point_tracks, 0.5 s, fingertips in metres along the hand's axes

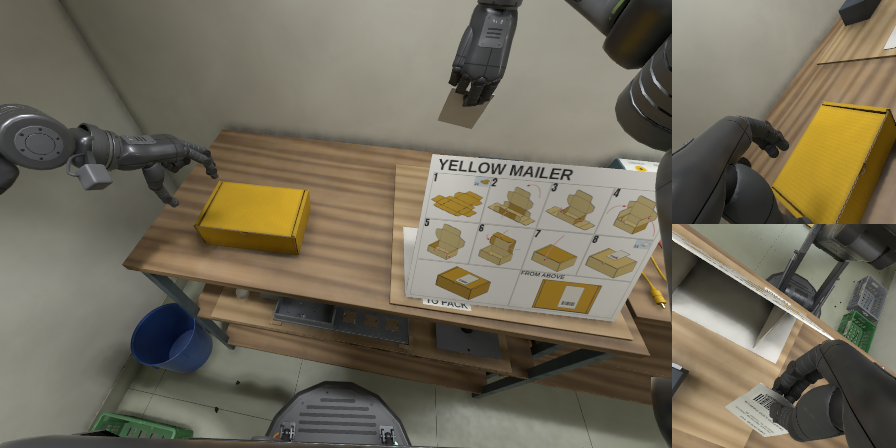R 254 -239 519, 11 22 97, -23 95 -19, 0, tips 15 41 124, 24 52 124, 7 50 125, -10 43 56, -22 42 51. L -279 -74 542, 11 51 86, -65 69 -32, 74, tips 15 -3 124, 24 -91 125, 7 -91 125, -10 -40 66, -21 -40 60. Base. Head 2 50. Camera 1402, 0 -62 -79
0: (501.5, 39.5, 0.403)
1: (472.3, 90.2, 0.521)
2: (470.8, 99.5, 0.517)
3 thumb: (0.015, 0.041, 0.124)
4 index: (0.024, 0.052, 0.124)
5 middle: (0.007, 0.050, 0.125)
6 ring: (-0.010, 0.043, 0.056)
7 little: (-0.022, 0.042, 0.051)
10: (148.9, 137.5, 0.439)
11: (171.0, 200.8, 0.527)
12: (210.4, 169.8, 0.557)
13 thumb: (0.015, -0.003, 0.124)
14 index: (0.024, -0.091, 0.125)
15 middle: (0.007, -0.091, 0.125)
16 ring: (-0.010, -0.040, 0.066)
17 little: (-0.021, -0.040, 0.060)
base: (0.000, 0.000, 0.000)
head: (0.030, 0.881)

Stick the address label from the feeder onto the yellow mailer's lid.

0: (501.3, 39.4, 0.403)
1: (472.2, 90.1, 0.521)
2: (470.7, 99.4, 0.517)
3 thumb: (0.016, 0.056, 0.118)
4 index: (0.023, 0.048, 0.123)
5 middle: (0.005, 0.042, 0.121)
6 ring: (-0.010, 0.043, 0.055)
10: (148.8, 137.5, 0.439)
11: (170.8, 200.9, 0.527)
12: (210.3, 169.8, 0.557)
14 index: (0.024, -0.092, 0.126)
17 little: (-0.021, -0.040, 0.059)
base: (0.005, 0.134, -0.057)
